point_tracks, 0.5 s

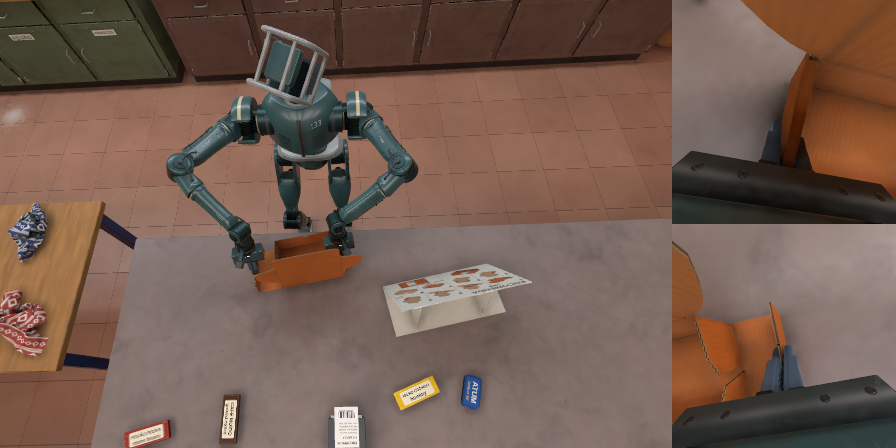R -311 179 1418, 10 72 68, -98 18 -5, 2. L 21 134 1469, 10 67 74, -98 19 -4, 9. Base. Camera 1414, -4 -42 -91
0: (245.7, 248.4, 1.336)
1: (256.8, 269.0, 1.419)
2: (251.0, 270.1, 1.418)
10: (337.4, 237.5, 1.380)
11: (336.6, 257.4, 1.468)
12: (343.8, 256.0, 1.469)
base: (0.000, 0.000, 0.000)

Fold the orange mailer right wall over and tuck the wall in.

0: (246.1, 245.1, 1.305)
1: (257.4, 266.3, 1.388)
2: (252.1, 267.3, 1.387)
10: (337.2, 238.0, 1.394)
11: (337.8, 258.6, 1.478)
12: (342.7, 257.7, 1.479)
base: (0.000, 0.000, 0.001)
